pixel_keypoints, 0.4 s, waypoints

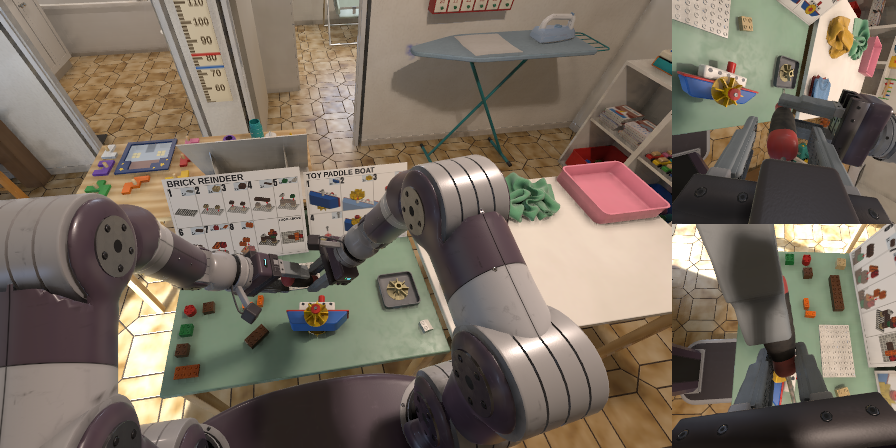R -54 132 725, -60 55 58, -28 -83 49, 27. L -94 122 682, 66 21 72, 70 -53 -49, 60. Base. Camera 905, 0 -64 -77

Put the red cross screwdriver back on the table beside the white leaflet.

R512537534486579549484569531 L373567408441564418418589422 B500500500
